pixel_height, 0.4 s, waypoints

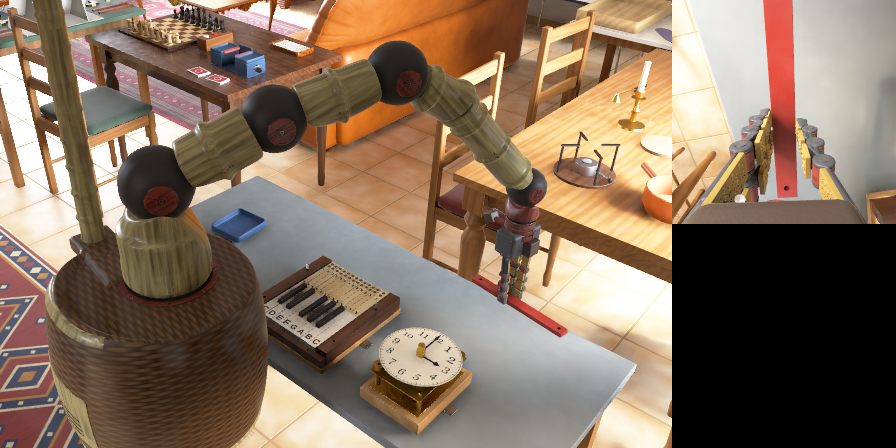R 412 987 1248, 2 100 0, -78 2 -62, 25. Base. Camera 1095, 1 54 84, 100 -2 0

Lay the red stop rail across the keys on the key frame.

R441273130500493502476 B500500500
